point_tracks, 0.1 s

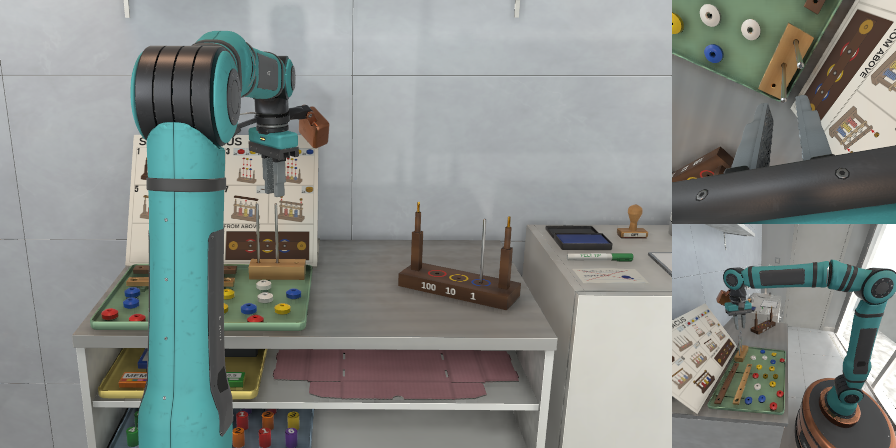R -124 -71 1515, 1 95 31, -63 -24 74, 23. Camera 599, 0 -95 -31
0: (272.0, 129.6, 1.478)
1: (280.0, 190.1, 1.499)
2: (268.0, 185.9, 1.530)

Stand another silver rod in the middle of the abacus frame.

0: (272.1, 131.5, 1.479)
1: (280.1, 192.0, 1.500)
2: (268.2, 187.7, 1.532)
